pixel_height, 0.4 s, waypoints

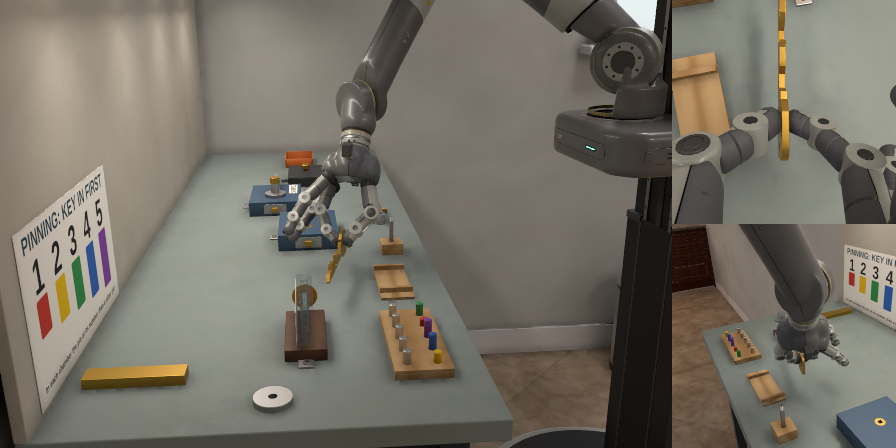R 1 416 1259, -16 83 -54, -97 -5 22, 0, tips 0 -12 175, 30 96 175, 0 10 177, -30 103 173. Base. Camera 504, -1 30 95, 100 3 0

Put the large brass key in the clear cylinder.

R319245075499502501500t500525486i500499501m500461475r500498501
